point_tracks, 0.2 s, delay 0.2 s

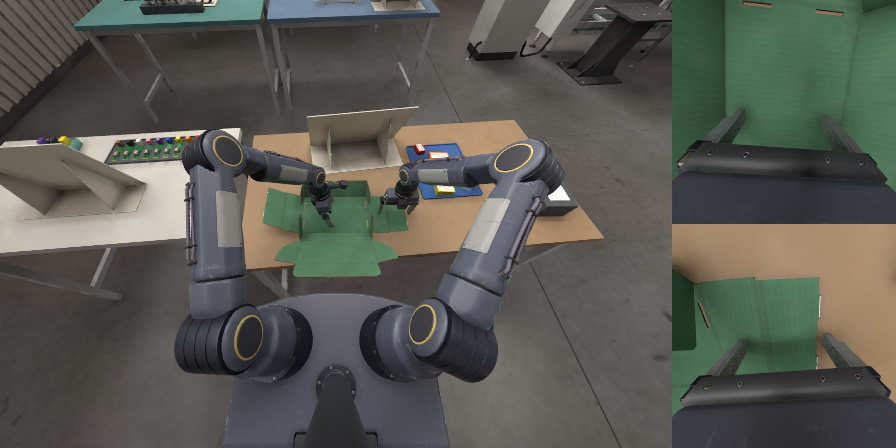R 234 -53 901, -4 49 87, 100 1 5, 110. L -20 -48 902, 26 48 84, 1 87 -50, 110. Base. Head 0 60. Camera 776, 0 -50 -87
0: (402.4, 191.6, 0.797)
1: (377.3, 209.7, 0.898)
2: (409.2, 210.1, 0.904)
10: (320.8, 193.5, 0.801)
11: (330.2, 225.1, 0.870)
12: (330.1, 197.9, 0.934)
base: (0.000, 0.000, 0.000)
head: (0.001, 1.050)

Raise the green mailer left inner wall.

0: (399.2, 192.6, 0.801)
1: (374.6, 210.6, 0.902)
2: (406.4, 210.9, 0.908)
10: (320.9, 194.8, 0.807)
11: (330.1, 226.0, 0.876)
12: (330.0, 198.9, 0.940)
